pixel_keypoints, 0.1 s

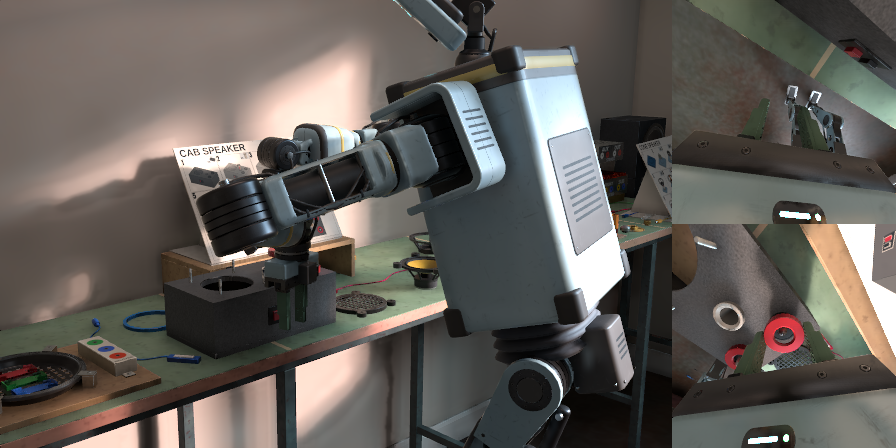R -124 52 1753, 0 98 21, -27 -20 94, 52. L -81 178 1485, 0 98 22, 52 -18 83, 41. Base. Camera 576, 0 -98 -22

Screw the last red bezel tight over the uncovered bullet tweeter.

R442457500446542503440532497 L455548500
